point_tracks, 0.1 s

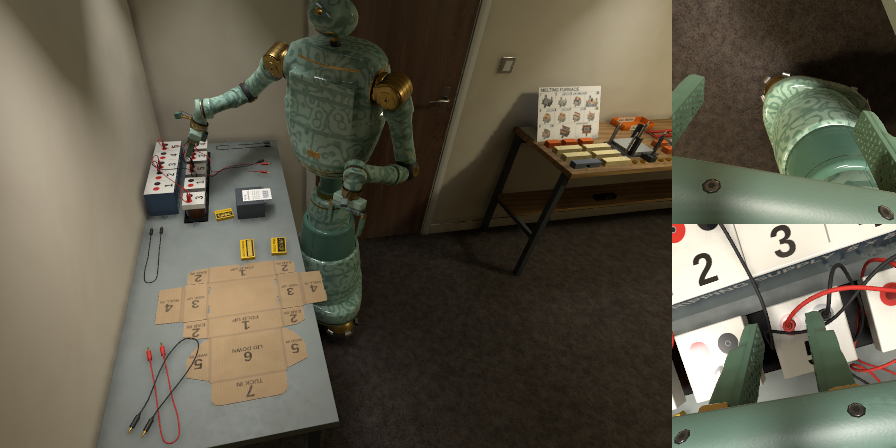R -612 -301 1660, -48 71 52, -13 -65 75, 32. L 30 7 1432, -17 85 50, -84 -38 38, 110. Base. Camera 1036, 6 -77 -64
0: (196.7, 127.0, 1.597)
1: (187.3, 154.1, 1.641)
2: (189.2, 147.8, 1.680)
10: (349.5, 195.5, 1.373)
11: (328.2, 218.3, 1.457)
12: (359.0, 232.1, 1.408)
base: (0.000, 0.000, 0.000)

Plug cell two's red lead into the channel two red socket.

0: (203.0, 120.8, 1.625)
1: (201.9, 149.6, 1.680)
2: (203.0, 143.3, 1.719)
10: (349.6, 195.5, 1.373)
11: (328.3, 218.3, 1.457)
12: (359.1, 232.1, 1.408)
